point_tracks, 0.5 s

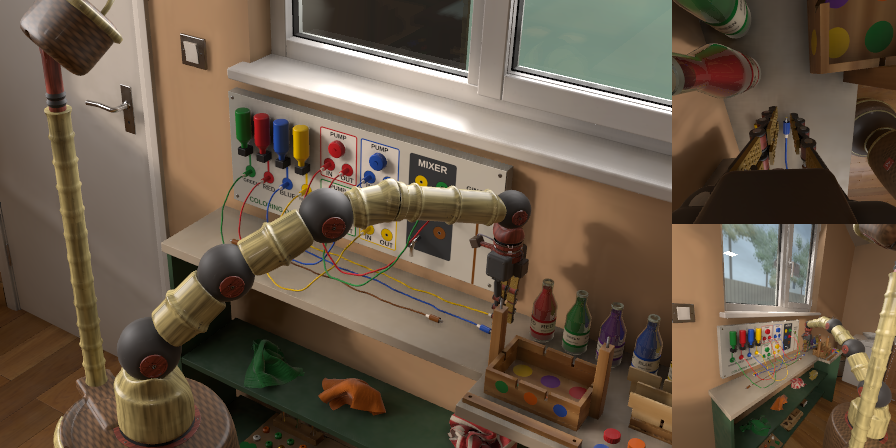R 373 208 2219, 0 86 51, -64 39 -67, 19. Base. Camera 1346, 0 -87 -50
0: (504.3, 270.4, 2.158)
1: (504.3, 310.8, 2.232)
2: (495.2, 318.7, 2.206)
base: (0.000, 0.000, 0.000)

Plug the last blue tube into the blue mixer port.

0: (497.4, 270.5, 2.170)
1: (497.8, 310.8, 2.243)
2: (488.5, 318.6, 2.217)
